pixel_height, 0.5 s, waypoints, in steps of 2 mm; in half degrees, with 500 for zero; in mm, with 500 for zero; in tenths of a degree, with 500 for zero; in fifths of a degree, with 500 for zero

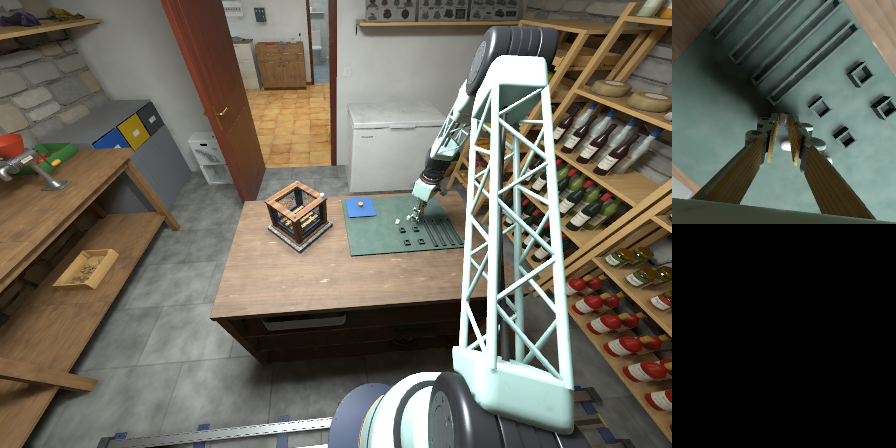R 419 828 826, 0 100 0, -70 0 -72, 19. Base. Head -5 47. Camera 1707, 0 73 69, 100 0 0

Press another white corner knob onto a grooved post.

R416212456500500501481 B500500500 E500500
